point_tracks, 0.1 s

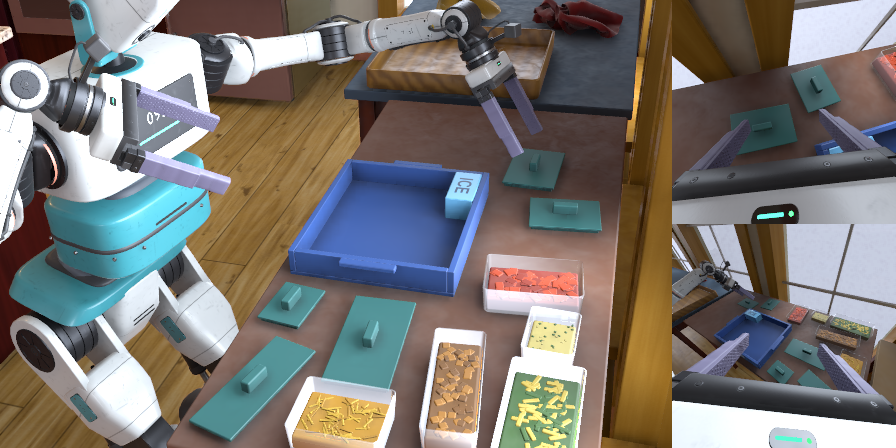R -168 -99 1141, 84 26 48, 20 67 -71, 128. L 367 -167 1620, 50 86 14, -45 39 -80, 128. Base. Camera 839, -6 -85 -53
0: (128.5, 122.7, 1.083)
1: (207.3, 118.8, 1.194)
2: (218.0, 185.1, 1.088)
10: (494.9, 82.6, 1.603)
11: (513.4, 149.2, 1.560)
12: (534.2, 125.5, 1.679)
base: (0.000, 0.000, 0.000)

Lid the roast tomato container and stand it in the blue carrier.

0: (128.5, 122.6, 1.083)
1: (207.4, 118.7, 1.193)
2: (218.1, 185.0, 1.088)
10: (499.1, 82.3, 1.609)
11: (519.5, 149.5, 1.574)
12: (537.3, 122.3, 1.691)
